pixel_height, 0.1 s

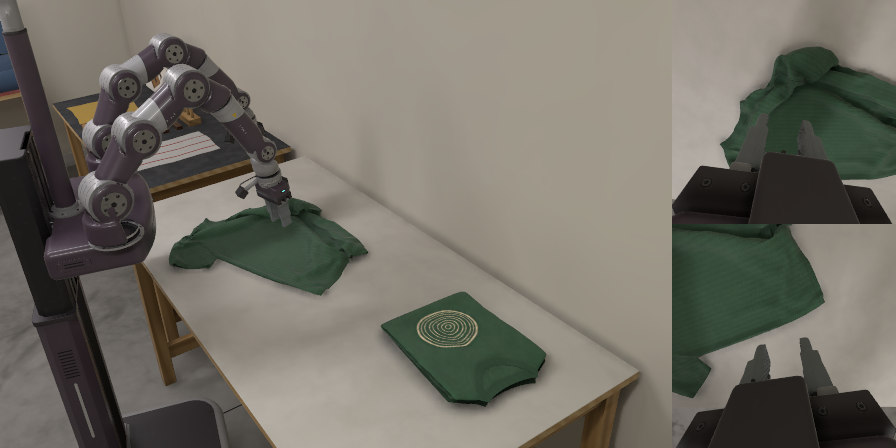R -210 912 1627, 12 99 8, 68 -3 -73, 39. L -307 898 2020, 18 97 15, 68 -1 -73, 39. Base. Camera 1137, -3 50 87, 100 6 0

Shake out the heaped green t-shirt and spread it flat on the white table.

R281218225 L259157239500500500500 B500501499
